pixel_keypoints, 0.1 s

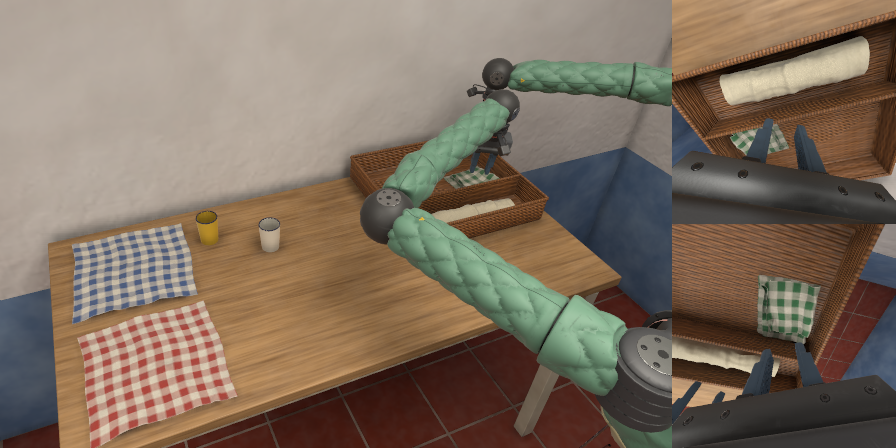R 462 -251 1681, 1 83 55, 65 -43 63, 32. L 409 -157 1569, -8 69 72, -99 -12 0, 31. Base. Camera 1019, 4 -78 -63

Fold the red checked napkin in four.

R661330480653391480658381482 L649377478627426480649433476 B500500500
